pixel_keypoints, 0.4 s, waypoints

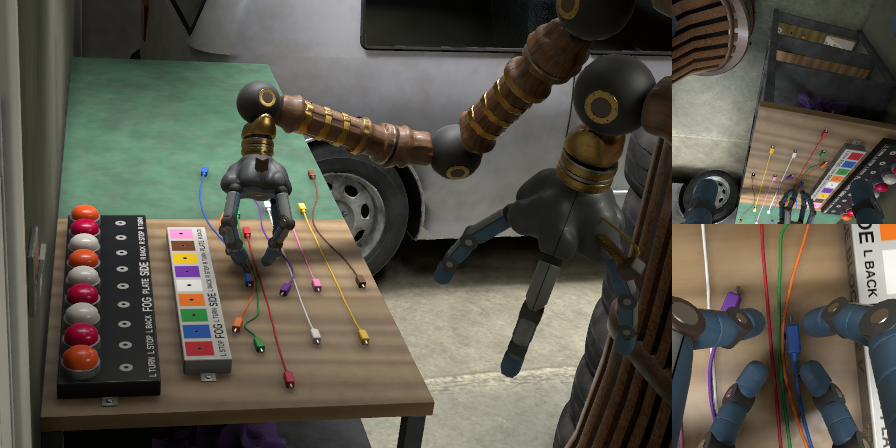R -146 55 1851, -1 99 -17, -81 9 58, 48, tips 0 -34 179, 34 0 178, 0 34 179, -34 0 178. L 230 96 1200, -18 80 57, -36 49 -79, 195, tips 0 110 179, 110 0 179, 0 -110 179, -110 0 179. Base. Camera 885, 10 -90 -42

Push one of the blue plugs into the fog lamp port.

R416460489434558492401562492t500500500i500500500m500501500r500500500 L727498500 B500500500
